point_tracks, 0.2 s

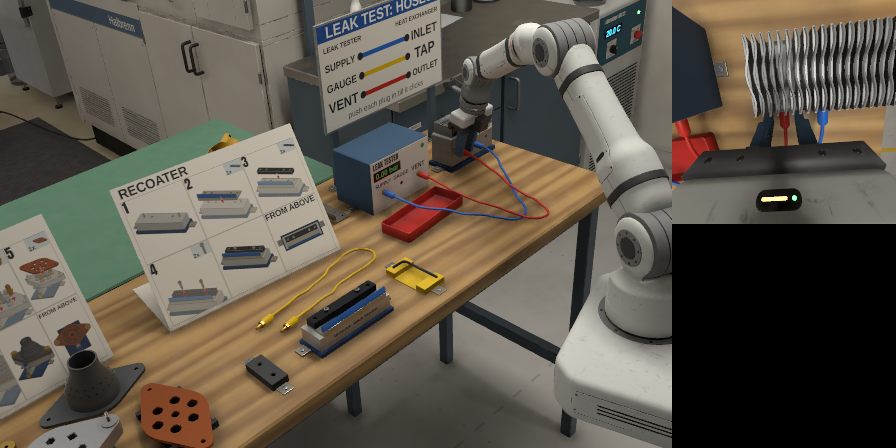R 328 -192 1905, -5 76 65, 74 -41 53, 30. Base. Camera 920, -9 -85 -52
0: (471.4, 107.7, 1.827)
1: (456.9, 151.4, 1.892)
2: (469.6, 144.6, 1.918)
base: (0.000, 0.000, 0.000)

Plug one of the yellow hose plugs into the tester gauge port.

0: (469.6, 102.7, 1.801)
1: (455.2, 147.7, 1.863)
2: (466.8, 140.5, 1.892)
